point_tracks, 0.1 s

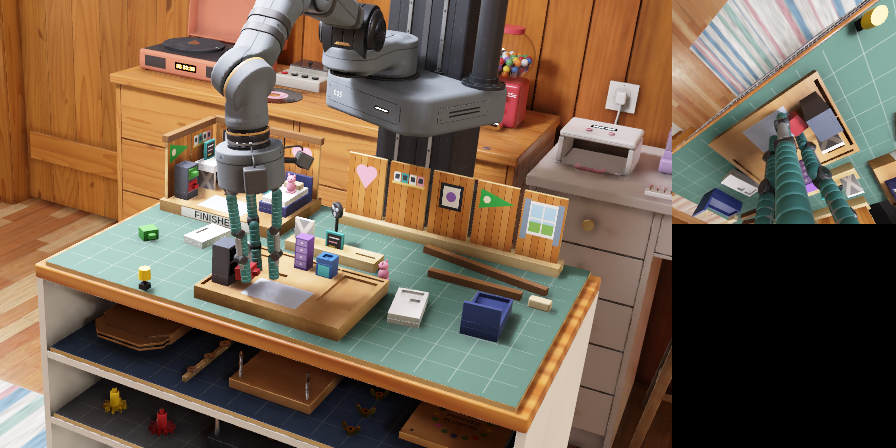R -119 69 1417, 4 94 35, -95 -7 32, 33. Base. Camera 681, 7 -92 -38
0: (252.0, 194.1, 1.375)
1: (273.8, 269.3, 1.408)
2: (242.2, 266.3, 1.425)
base: (0.000, 0.000, 0.000)

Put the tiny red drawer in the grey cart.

0: (250.2, 192.7, 1.377)
1: (270.5, 267.6, 1.411)
2: (240.9, 264.9, 1.426)
